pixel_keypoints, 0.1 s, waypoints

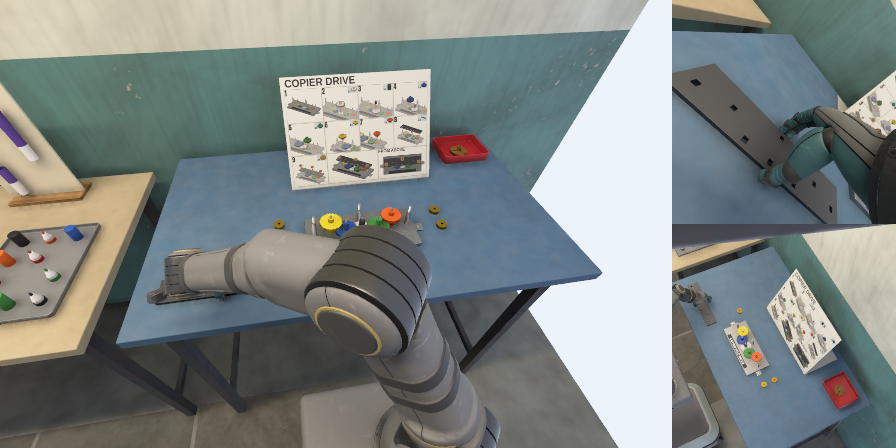R -247 127 652, 0 69 73, -15 -72 68, 57, tips 13 5 105, 20 75 106, 6 74 105. Base. Head -9 47. Camera 573, 0 -69 -73

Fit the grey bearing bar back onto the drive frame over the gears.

R370534502386602510388569493t501516499i500494500m500493499 B499500500 E499499
